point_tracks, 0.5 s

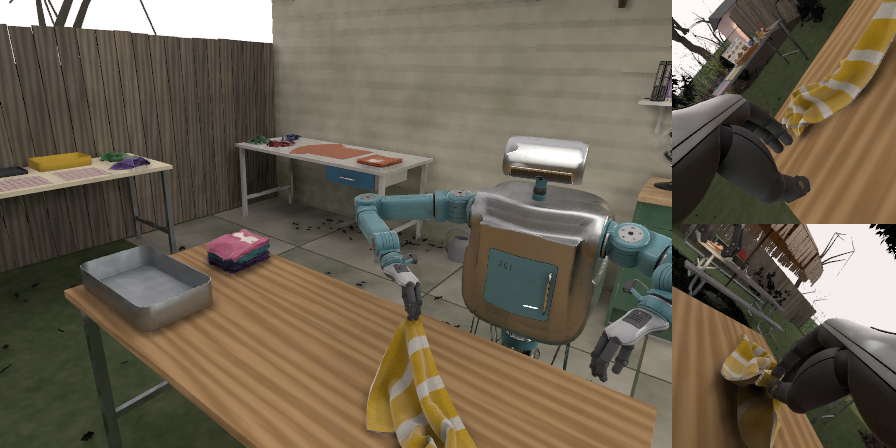R 194 233 1111, 9 99 -13, 22 -14 -97, 1, tips 17 42 122, 21 58 125, 4 58 124. L 548 293 874, -15 95 28, 89 1 45, 42, tips 15 -18 124, 21 -75 126, 5 -76 126. Base. Camera 1576, 2 -94 -34
0: (405.7, 267.0, 1.126)
1: (409.2, 313.7, 1.121)
2: (412.4, 314.2, 1.100)
3: (0.017, 0.042, 0.122)
4: (0.021, 0.058, 0.125)
5: (0.004, 0.058, 0.124)
10: (627.5, 315.8, 0.841)
11: (616.5, 366.6, 0.888)
12: (597.8, 371.0, 0.860)
13: (0.015, -0.018, 0.124)
14: (0.021, -0.075, 0.126)
15: (0.005, -0.076, 0.126)
base: (0.000, 0.000, 0.000)

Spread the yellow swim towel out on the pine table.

0: (377.7, 252.9, 1.188)
1: (383.0, 297.1, 1.178)
2: (385.8, 296.8, 1.159)
3: (0.017, 0.050, 0.119)
4: (0.020, 0.049, 0.122)
5: (0.004, 0.054, 0.123)
10: (627.4, 315.7, 0.841)
11: (616.6, 366.5, 0.888)
12: (597.7, 371.0, 0.860)
